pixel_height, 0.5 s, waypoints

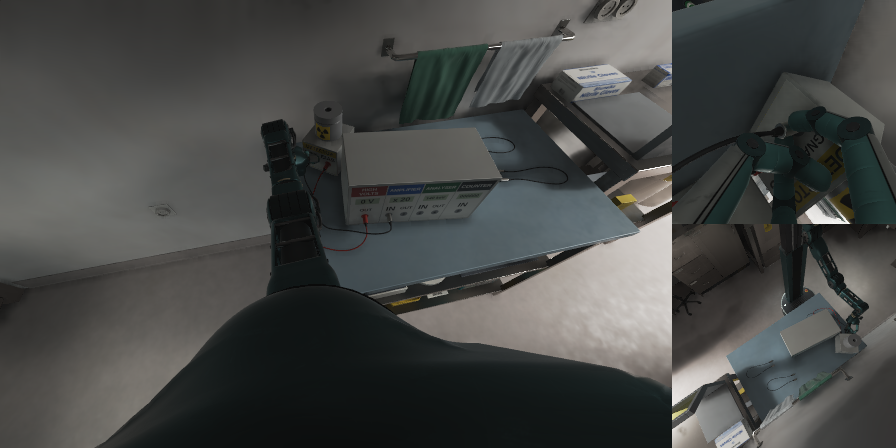R -93 639 634, 34 67 66, 30 -74 60, 21, tips 0 30 107, 12 7 149, -12 7 149. Base. Camera 693, 0 86 51, 100 0 0

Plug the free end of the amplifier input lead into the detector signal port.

R308161054500500500516t500500498i510506499m490506499 B500500500
